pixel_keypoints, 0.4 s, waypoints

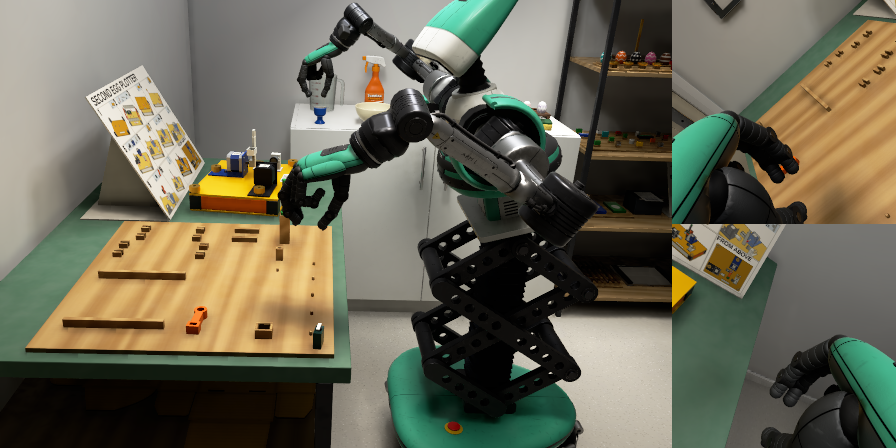R -54 -357 1722, -3 92 38, -98 -10 16, 26, tips 15 26 124, 23 67 126, 6 67 125, -10 41 66, -22 39 60. L -38 -9 967, -22 89 41, 96 26 -6, 24, tips 15 -28 124, 24 -66 125, 6 -67 125, -10 -40 66, -21 -39 60. Base. Camera 1378, 3 -92 -38

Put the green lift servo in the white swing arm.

R480234500488303500470301500t501500500i500500500m500500499r500500500l500500500 L490430423500553423469547426t500500500i500500500m500500500r500500500l500499499 B500500500
